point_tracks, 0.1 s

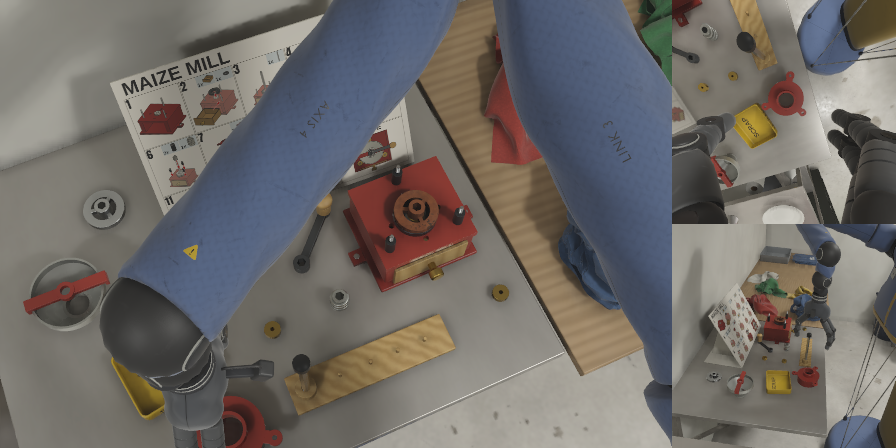R -149 216 979, 1 40 92, -1 92 -40, 127, tips 0 -76 177, 15 72 178, -15 73 178. Base. Camera 1213, -1 -40 -92
0: (195.8, 377.8, 0.869)
1: (217.1, 341.3, 1.008)
2: (208.3, 462.2, 0.949)
3: (0.000, -0.076, 0.177)
4: (0.015, 0.072, 0.178)
5: (-0.015, 0.073, 0.178)
base: (0.000, 0.000, 0.000)

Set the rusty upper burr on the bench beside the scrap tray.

0: (207.9, 363.3, 0.874)
1: (227.5, 335.8, 1.010)
2: (219.1, 443.0, 0.956)
3: (0.000, -0.070, 0.177)
4: (0.015, 0.060, 0.178)
5: (-0.015, 0.061, 0.178)
